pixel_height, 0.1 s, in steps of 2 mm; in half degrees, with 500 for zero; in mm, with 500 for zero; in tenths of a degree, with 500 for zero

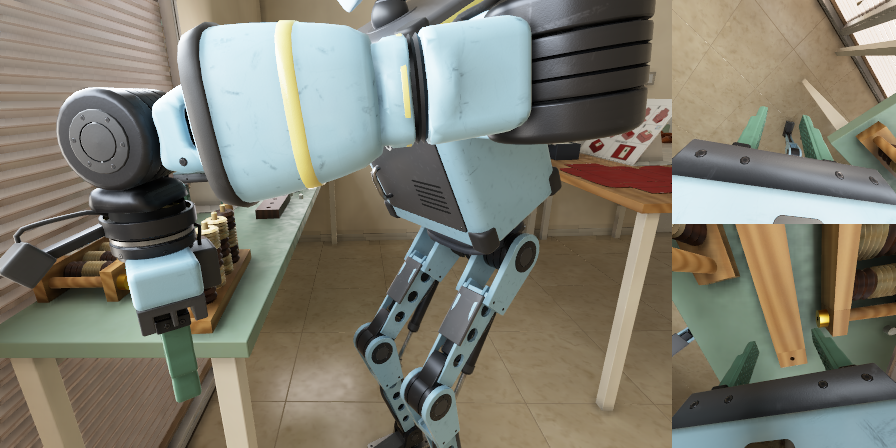R -320 238 861, 0 100 1, -100 1 -3, 75. L -154 228 287, 0 100 0, -51 0 86, 46. Base. Camera 1109, -1 32 95, 100 5 0

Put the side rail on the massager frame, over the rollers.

R205212433 L180365441 B500500500
